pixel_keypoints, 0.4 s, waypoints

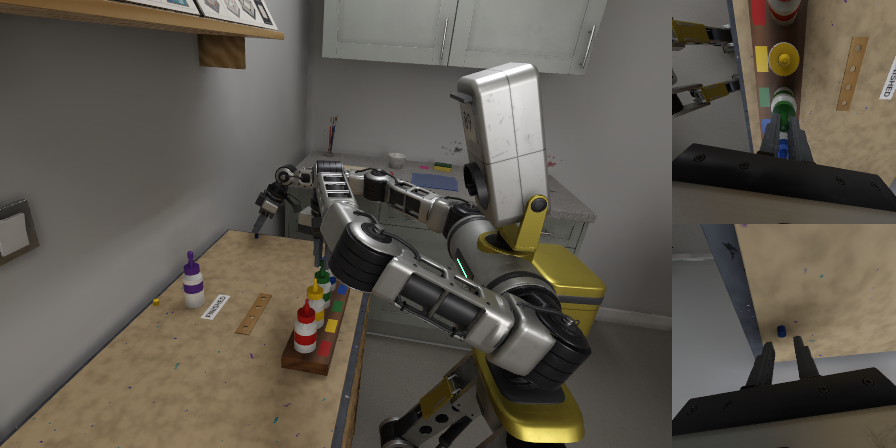R -262 11 1297, -52 79 33, 4 40 -91, 27. L -30 88 898, -7 91 41, -92 -22 33, 12. Base. Camera 1481, 6 -91 -40

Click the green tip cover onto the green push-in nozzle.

R437460499422499500420508500 L488491505482561502489564507 B501500500
